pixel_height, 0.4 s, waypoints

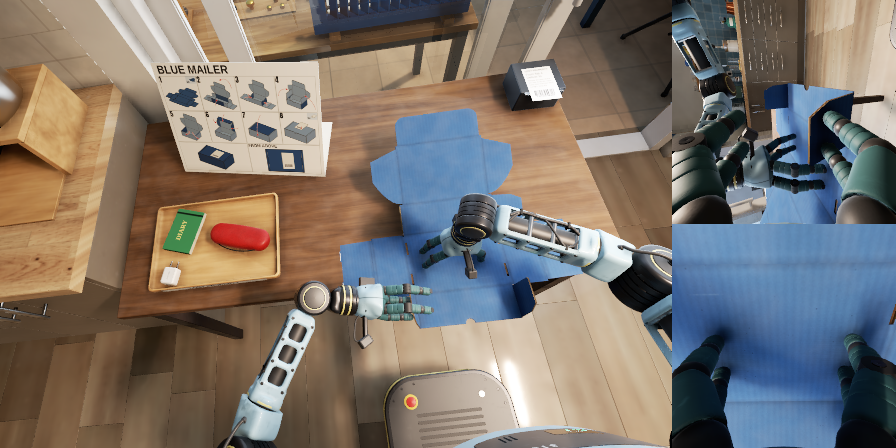R 200 844 275, 0 100 0, -100 0 -9, 112, tips 19 -66 131, 19 66 131, -19 66 131, -19 -66 131. L 93 762 140, 95 32 -2, -32 95 0, 75, tips 18 46 131, 19 -45 131, -19 -45 131, -19 48 131. Base. Camera 859, -9 91 40, 100 10 0

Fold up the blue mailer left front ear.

R451254007500500500489t500503501i500497501m500495502r500505502 L443305087501509508501t500500500i500499500m500500500r500495501
